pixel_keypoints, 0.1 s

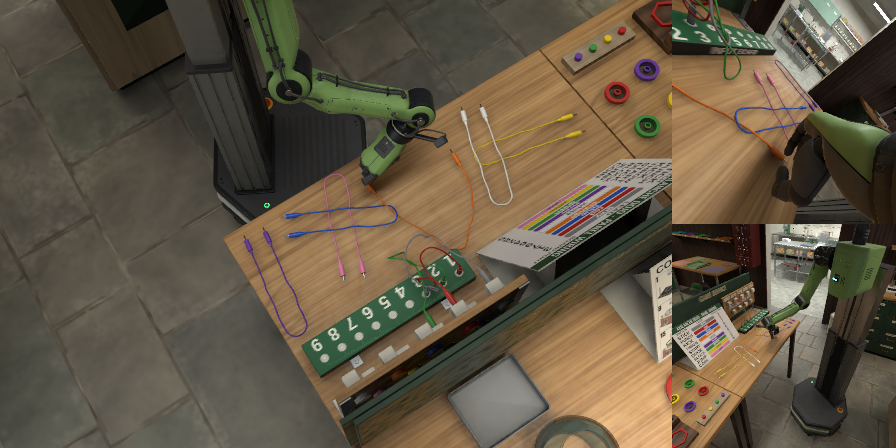R 100 -120 1818, -4 25 97, -74 64 -20, 9, tips 17 30 107, 18 64 108, 6 44 74, -10 41 66. Base. Camera 2512, -6 -36 -93

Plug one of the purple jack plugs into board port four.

R540406505539429504532438505t500500500i500500500m500500500r500500499 B500500500
